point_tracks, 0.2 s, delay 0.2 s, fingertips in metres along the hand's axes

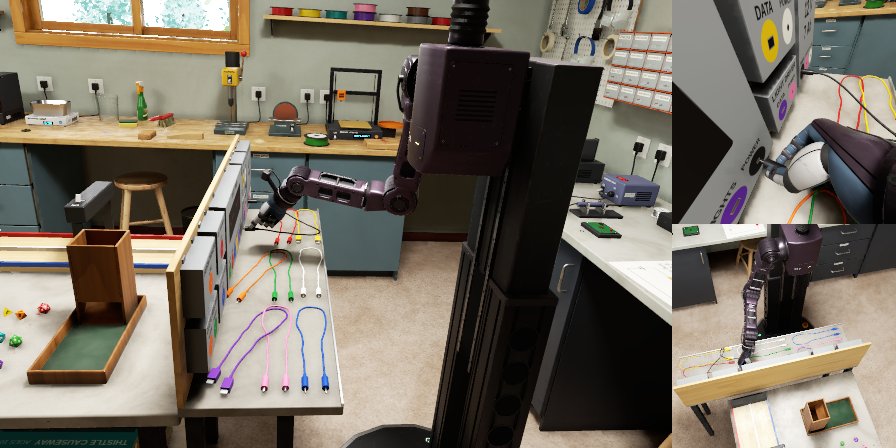R -230 9 1362, -64 76 -6, -15 -4 99, 1, tips 19 29 104, 14 48 105, 6 38 52, -8 36 47, -18 35 43. Base. Camera 611, 6 -93 -38
0: (280.1, 193.4, 1.369)
1: (251.9, 226.5, 1.351)
2: (252.0, 226.1, 1.372)
3 thumb: (0.019, 0.029, 0.104)
4 index: (0.014, 0.048, 0.105)
5 middle: (0.006, 0.038, 0.052)
6 ring: (-0.008, 0.036, 0.047)
7 little: (-0.018, 0.035, 0.043)
base: (0.000, 0.000, 0.000)

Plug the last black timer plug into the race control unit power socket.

0: (278.1, 193.4, 1.365)
1: (249.6, 226.4, 1.351)
2: (250.1, 226.1, 1.371)
3 thumb: (0.017, 0.038, 0.101)
4 index: (0.015, 0.039, 0.101)
7 little: (-0.018, 0.034, 0.044)
